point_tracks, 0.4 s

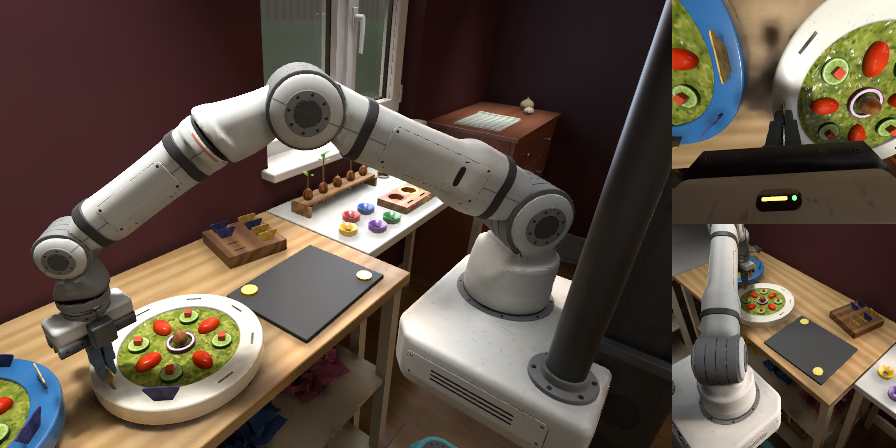R -368 231 684, -2 89 45, 63 -34 70, 2. Base. Camera 1406, 3 -89 -45
0: (86.3, 307.5, 0.630)
1: (97.4, 371.8, 0.677)
2: (111.4, 363.7, 0.692)
base: (0.000, 0.000, 0.000)

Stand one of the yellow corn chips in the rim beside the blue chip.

0: (87.9, 313.0, 0.635)
1: (97.6, 377.2, 0.680)
2: (113.8, 367.7, 0.698)
